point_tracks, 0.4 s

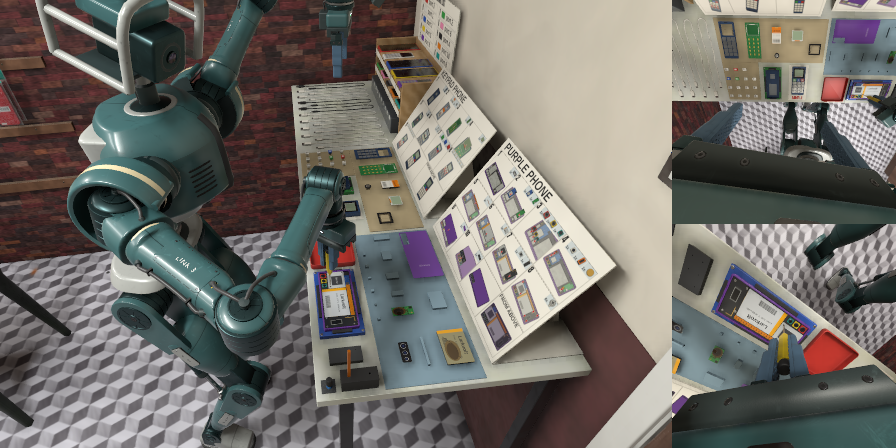R -15 82 943, 2 76 65, -82 -36 45, 13. L 10 -385 1025, 2 76 65, -11 65 -75, 110. Base. Camera 776, -2 -76 -65
0: (326.2, 218.7, 0.865)
1: (334.1, 263.6, 0.936)
2: (322.0, 257.6, 0.951)
10: (338.7, 6.5, 0.947)
11: (336.5, 71.8, 0.976)
12: (341.9, 51.8, 1.074)
base: (0.000, 0.000, 0.000)

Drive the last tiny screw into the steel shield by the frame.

0: (326.6, 219.0, 0.865)
1: (332.8, 259.9, 0.945)
2: (324.1, 262.1, 0.940)
10: (338.7, 6.7, 0.947)
11: (336.5, 71.9, 0.976)
12: (341.9, 51.9, 1.074)
